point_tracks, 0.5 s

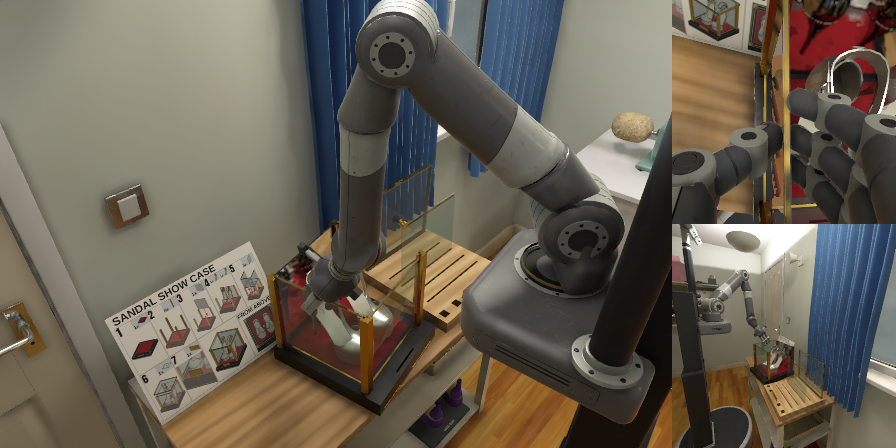R -41 173 1185, -30 47 83, 60 -59 55, 0, tips 0 -12 175, 30 11 178, 0 10 178, -30 9 178. Base. Camera 1814, -4 -82 -57
0: (332.8, 277.7, 1.085)
1: (314.8, 300.1, 1.179)
2: (320.0, 294.4, 1.190)
3: (0.000, -0.012, 0.175)
4: (0.030, 0.011, 0.178)
5: (0.000, 0.010, 0.178)
6: (-0.030, 0.009, 0.178)
base: (0.000, 0.000, 0.000)

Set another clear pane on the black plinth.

0: (333.7, 280.7, 1.091)
1: (315.6, 302.9, 1.185)
2: (320.8, 297.2, 1.196)
3: (0.000, 0.004, 0.167)
4: (0.030, 0.002, 0.174)
5: (0.000, 0.001, 0.174)
6: (-0.030, -0.001, 0.174)
